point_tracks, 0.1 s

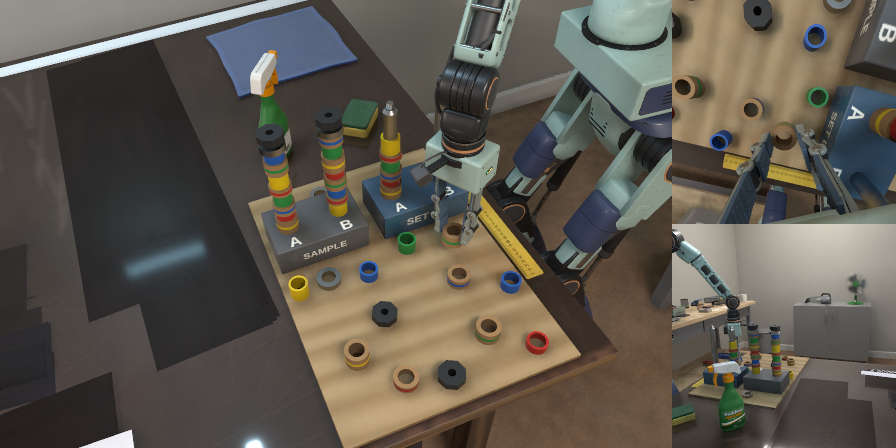R 203 3 1007, 8 68 73, -77 -43 48, 38. Camera 834, -8 -67 -74
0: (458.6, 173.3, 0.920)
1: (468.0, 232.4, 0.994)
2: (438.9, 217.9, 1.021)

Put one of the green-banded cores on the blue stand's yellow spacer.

0: (453.3, 146.3, 0.889)
1: (462.4, 208.8, 0.964)
2: (434.5, 195.5, 0.990)
